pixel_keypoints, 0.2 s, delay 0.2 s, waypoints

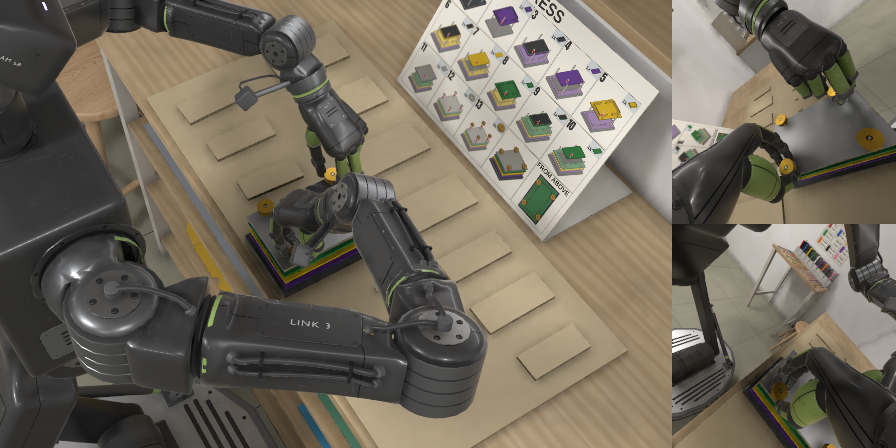R -54 39 1323, 0 58 81, -77 -52 37, 16, tips 9 32 124, 27 64 126, 6 62 124, -10 42 56, -22 42 51. L -6 -80 1409, 1 58 82, -70 -58 42, 17, tips 23 -32 124, 24 -65 125, 6 -63 125, -10 -43 56, -22 -42 51. Base. Camera 1191, 0 -58 -81

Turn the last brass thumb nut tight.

R458466498477556495446524502t505488500i499509499m501515500r500499504l500499503 L494346499483408502508439496t493512500i499493500m500491500r500503504l500501503 B500500500
